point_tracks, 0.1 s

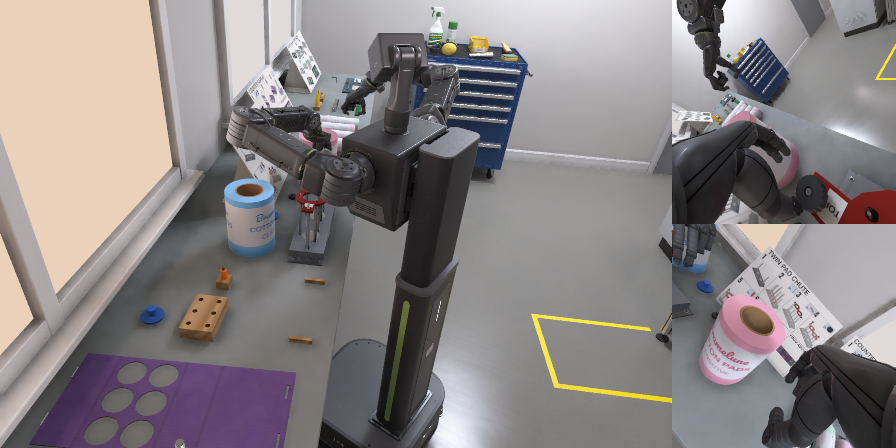R 69 -430 1930, -5 84 54, -100 -1 -8, 20, tips 14 16 91, 14 61 91, 5 36 62, -9 33 56, -18 33 50. L -49 -225 1694, -5 84 54, -45 46 -76, 46, tips 7 -10 104, 20 -68 105, 5 -68 105, -9 -34 55, -18 -33 50. Base. Camera 1735, 5 -84 -55
0: (354.6, 84.7, 1.865)
1: (357.3, 114.8, 1.931)
2: (347.3, 114.5, 1.928)
3: (0.014, 0.016, 0.091)
4: (0.014, 0.061, 0.091)
5: (0.005, 0.036, 0.062)
6: (-0.009, 0.033, 0.056)
7: (-0.018, 0.033, 0.050)
10: (322.5, 125.8, 1.628)
11: (316.5, 161.9, 1.668)
12: (325.4, 155.0, 1.719)
13: (0.007, -0.010, 0.104)
14: (0.020, -0.068, 0.105)
15: (0.005, -0.068, 0.105)
16: (-0.009, -0.034, 0.055)
17: (-0.018, -0.033, 0.050)
base: (0.000, 0.000, 0.000)

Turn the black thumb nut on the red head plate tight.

0: (354.9, 84.7, 1.864)
1: (357.6, 114.8, 1.931)
2: (347.5, 114.5, 1.928)
3: (0.013, 0.016, 0.090)
4: (0.013, 0.061, 0.091)
6: (-0.009, 0.034, 0.055)
10: (324.4, 125.5, 1.631)
11: (319.6, 160.6, 1.677)
12: (326.2, 155.5, 1.715)
13: (0.020, -0.019, 0.104)
15: (0.005, -0.069, 0.105)
17: (-0.018, -0.033, 0.049)
